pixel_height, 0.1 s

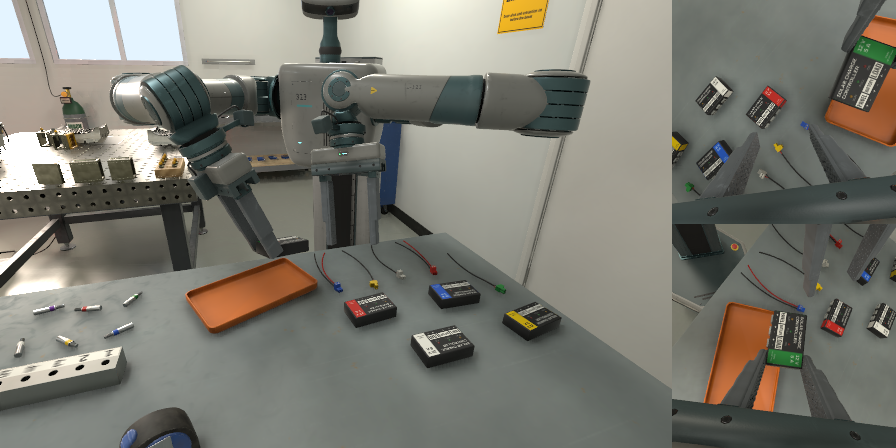R -119 274 528, 38 92 10, 64 -18 -74, 49. L 33 281 575, 7 94 -33, -93 18 33, 72. Camera 395, 0 40 92, 100 -1 0

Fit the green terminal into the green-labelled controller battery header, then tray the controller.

R262238129503522508490 L376243107501483503500
